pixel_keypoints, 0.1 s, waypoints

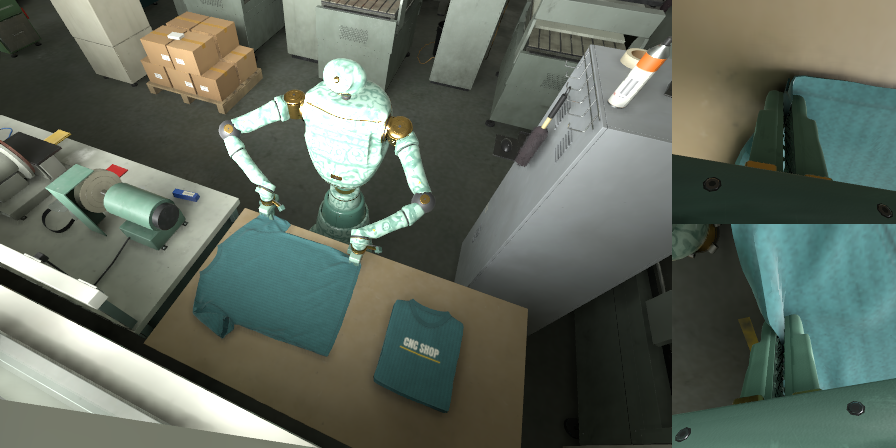R -321 -36 1577, -3 59 81, -38 74 -55, 4. L 95 176 1436, -2 59 81, -36 75 -55, 4. Base. Camera 1283, 2 -58 -81

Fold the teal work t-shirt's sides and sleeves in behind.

R433462501437484498435486503 L522532499520554502520551496 B500500500
